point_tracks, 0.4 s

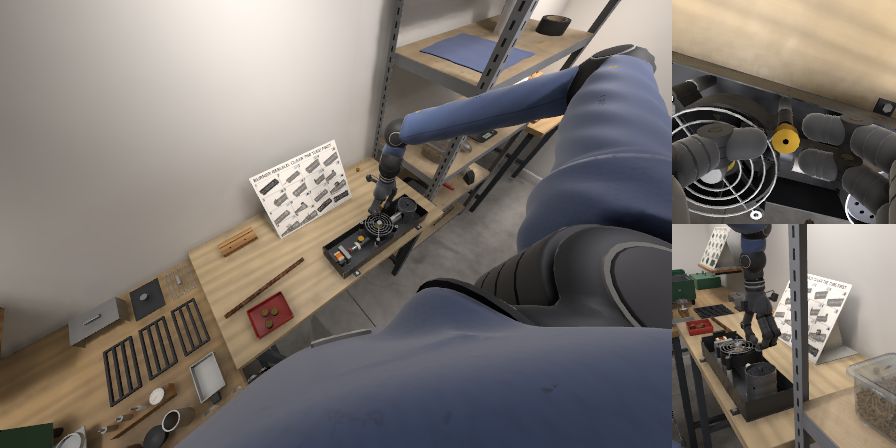R 192 -67 983, 1 57 82, 63 -64 44, 25, tips 0 -24 158, 15 23 160, -15 23 160. Base. Head -24 55. Camera 1724, 0 -57 -82
0: (383.3, 188.7, 0.884)
1: (375.9, 210.8, 0.973)
2: (381.4, 204.6, 0.993)
3: (0.000, -0.024, 0.158)
4: (0.015, 0.023, 0.160)
5: (-0.015, 0.023, 0.160)
base: (0.000, 0.000, 0.000)
head: (-0.417, 0.957)

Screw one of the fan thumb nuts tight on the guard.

0: (383.3, 188.4, 0.885)
1: (376.1, 210.3, 0.974)
2: (381.0, 204.9, 0.992)
3: (0.000, -0.019, 0.158)
4: (0.015, 0.018, 0.160)
5: (-0.015, 0.018, 0.160)
